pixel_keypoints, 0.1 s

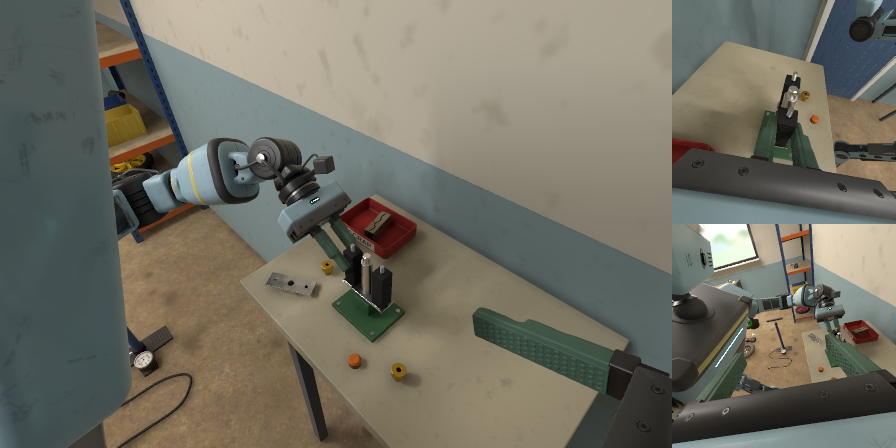R 60 98 209, -66 -20 73, 71 -51 49, 110. L 23 56 594, 60 79 -12, -74 49 -46, 20. Base. Camera 541, -7 -74 -67

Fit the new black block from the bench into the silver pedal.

R888928502 L470465501499567494527536511
